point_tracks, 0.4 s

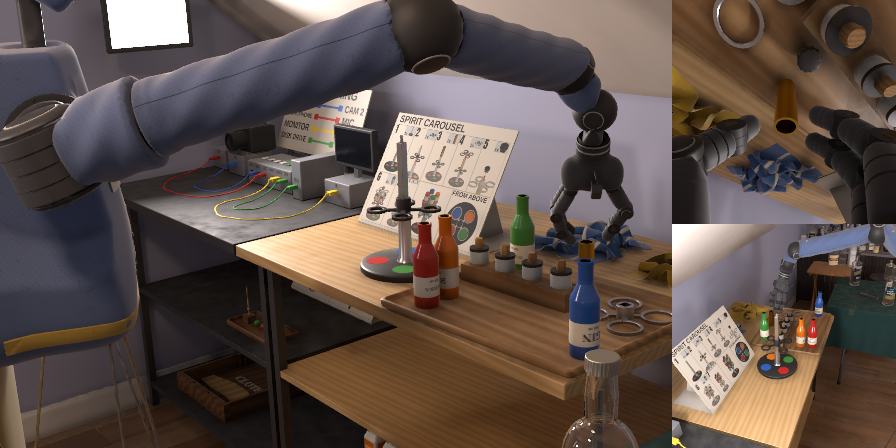R 484 14 1803, 12 81 58, -98 -1 21, 48, tips 0 -36 177, 15 34 178, -15 34 178. Base. Camera 663, -6 -96 -27
0: (590.5, 178.0, 1.733)
1: (606.3, 230.6, 1.796)
2: (569.8, 230.2, 1.810)
3: (0.000, -0.036, 0.177)
4: (0.015, 0.034, 0.178)
5: (-0.015, 0.034, 0.178)
base: (0.000, 0.000, 0.000)

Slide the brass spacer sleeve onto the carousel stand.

0: (589.9, 183.2, 1.745)
1: (606.0, 235.2, 1.807)
2: (569.7, 235.1, 1.821)
3: (0.000, -0.035, 0.177)
